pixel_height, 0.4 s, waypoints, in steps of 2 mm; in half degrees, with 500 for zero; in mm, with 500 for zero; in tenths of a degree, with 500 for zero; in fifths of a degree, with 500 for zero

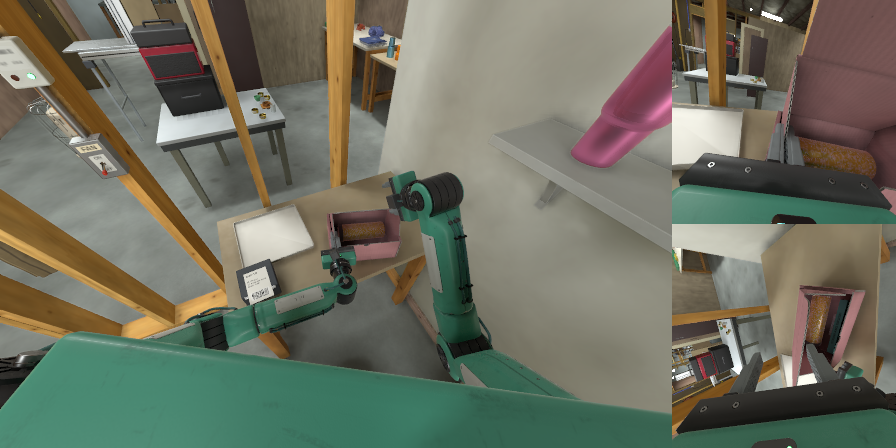R 153 436 463, -18 70 69, 31 71 -63, 64. L -6 641 486, -15 4 99, 99 -2 15, 2. Base. Head 7 50. Camera 1590, 0 76 64, 100 0 0

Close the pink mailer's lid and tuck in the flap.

R386195579496508502500 L333235474498499501498 B500500500
